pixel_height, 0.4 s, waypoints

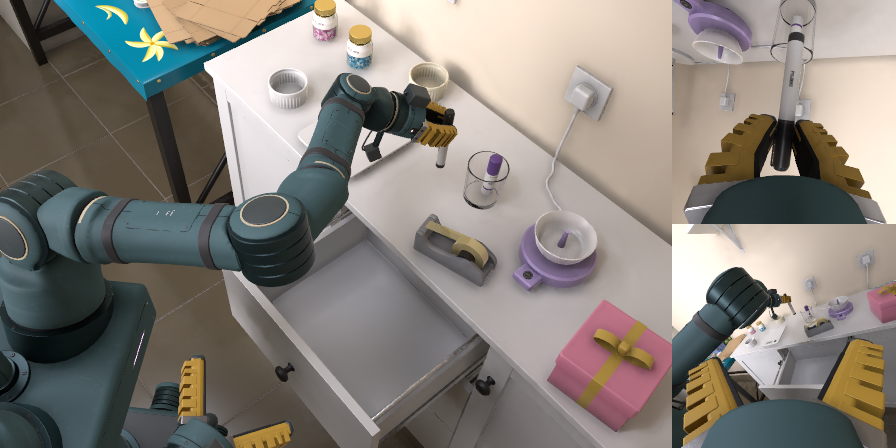R -100 761 325, 50 7 86, 81 32 -50, 87. L 195 861 858, 86 47 18, -21 0 98, 17. Camera 1310, 1 80 60, 100 -1 0

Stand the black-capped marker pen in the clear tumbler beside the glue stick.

R243391549 L482128430498499499494
